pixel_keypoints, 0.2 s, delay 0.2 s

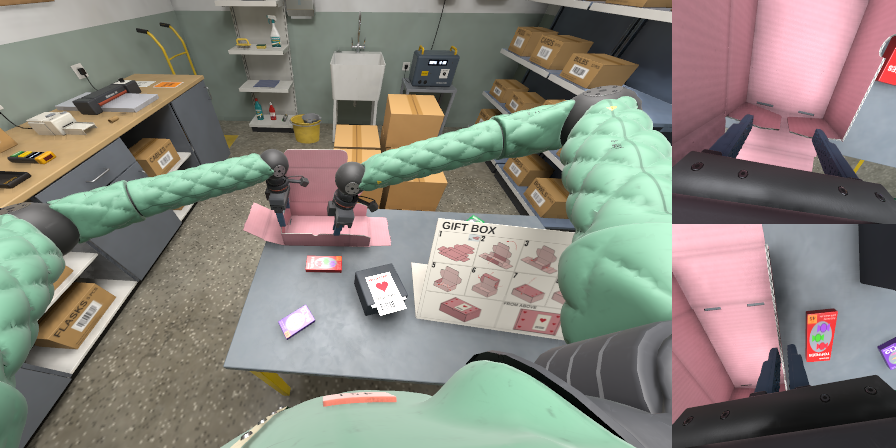R 2 19 756, -19 66 72, 11 75 -66, 12. L -187 -36 833, -1 68 74, -2 74 -68, 82. Base. Head -13 47. Camera 674, 0 -68 -74

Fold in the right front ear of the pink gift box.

R519473479511510476513517488 L442449508446504502451472511 B500500500
